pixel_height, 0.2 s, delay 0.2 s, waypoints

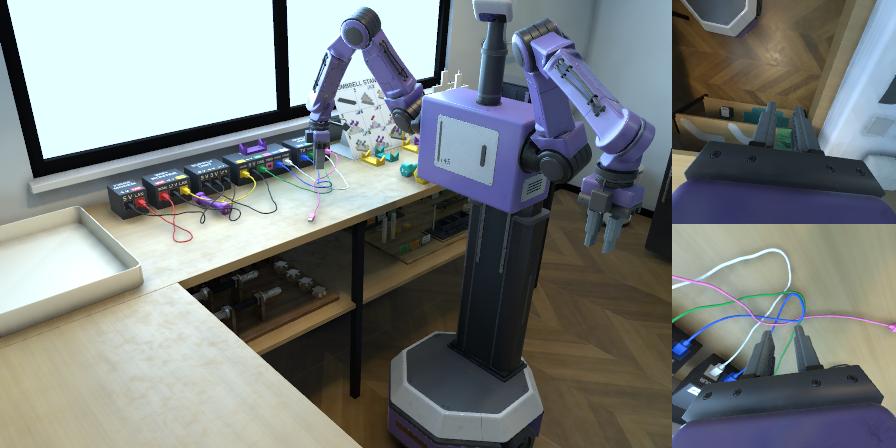R -57 707 1869, -4 100 -1, 23 0 -97, 30. L 499 525 975, 0 100 0, 64 0 -77, 24. Base. Camera 801, 0 45 89, 100 0 0

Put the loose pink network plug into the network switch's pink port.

R314175094499432500500 L599241276500500501500 B500500500
